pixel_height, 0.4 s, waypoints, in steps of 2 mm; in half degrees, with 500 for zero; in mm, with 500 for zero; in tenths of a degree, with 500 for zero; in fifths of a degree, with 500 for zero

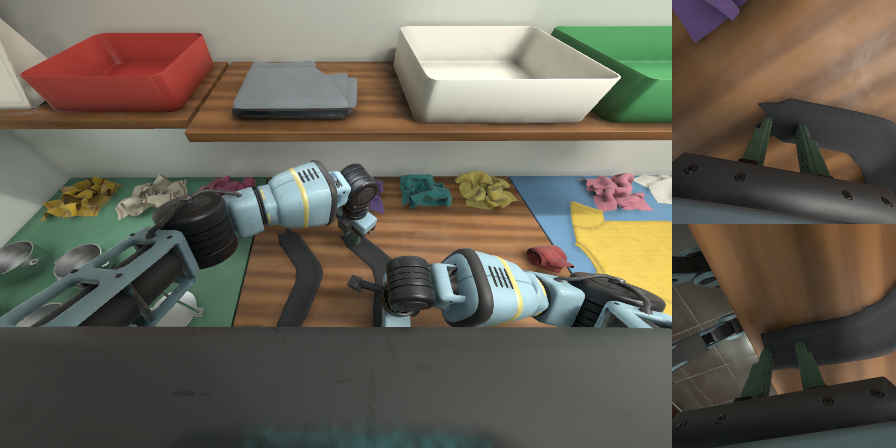R 118 556 132, 0 100 0, 13 0 99, 30. L 47 556 353, 0 100 0, 69 0 -72, 32. Base. Head 0 54. Camera 1362, 0 81 58, 100 0 0

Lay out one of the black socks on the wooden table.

R385316398 L351237398500500500500
